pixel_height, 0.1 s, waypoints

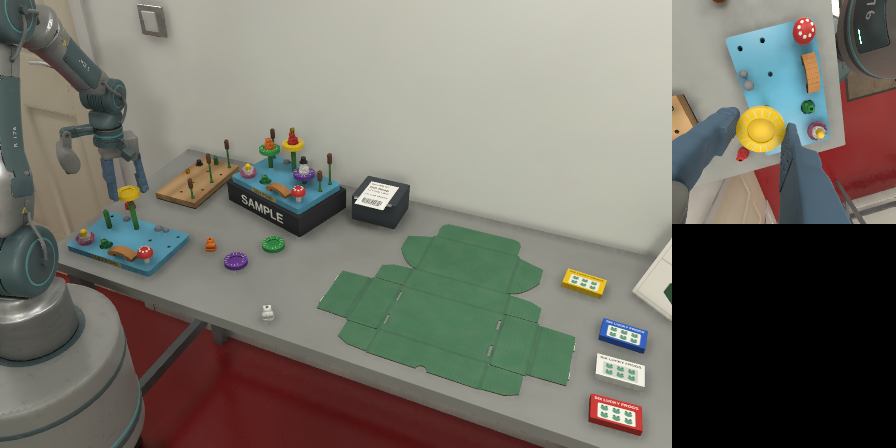R -531 773 1232, -8 99 -6, -82 -10 -56, 54. Base. Camera 901, 0 57 82, 100 1 0

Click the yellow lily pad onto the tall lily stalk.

R116193129500500500491 B500501500
